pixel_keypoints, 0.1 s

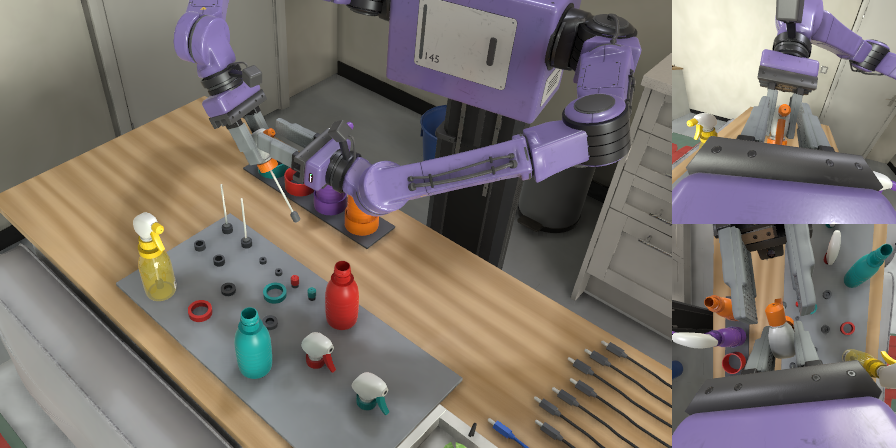R -130 -125 1168, 41 83 38, -54 55 -63, 29. L -103 -147 1124, -84 -45 32, 54 -56 63, 40. Base. Camera 945, 0 -74 -67

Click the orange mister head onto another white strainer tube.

R392298500431383497418399503 L502411494452354494430380494 B500500500
